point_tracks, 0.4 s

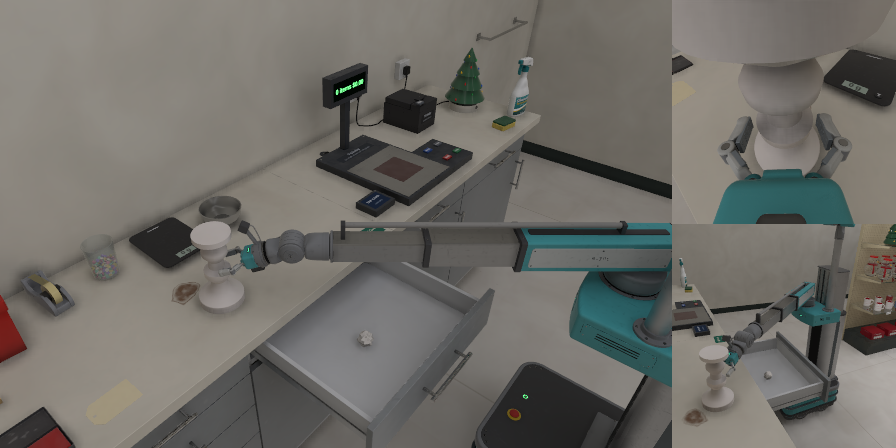R -299 104 1324, -96 24 18, 0 -58 81, 68. Camera 1130, 0 -81 -58
0: (263.8, 252.1, 1.302)
1: (218.1, 273.6, 1.288)
2: (224.4, 252.0, 1.359)

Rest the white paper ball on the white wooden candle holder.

0: (298.1, 253.3, 1.302)
1: (253.2, 276.1, 1.288)
2: (257.8, 253.9, 1.362)
